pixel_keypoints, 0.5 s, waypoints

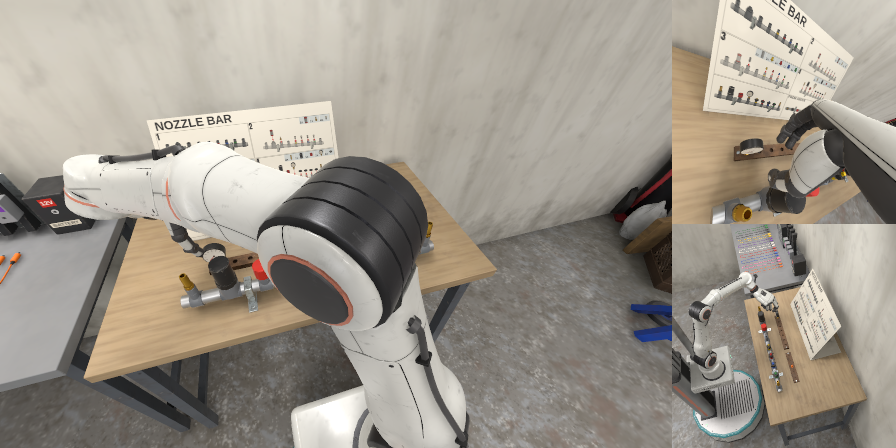R -316 38 684, 2 72 69, 33 -66 68, 52, tips 21 30 176, 34 103 178, 9 104 178, -14 57 94, -30 55 85. Base. Camera 680, 0 -72 -70

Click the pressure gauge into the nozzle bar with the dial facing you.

R358472602373538590374507592t499500500i500499500m500500500r500500500l500500500 B500500500
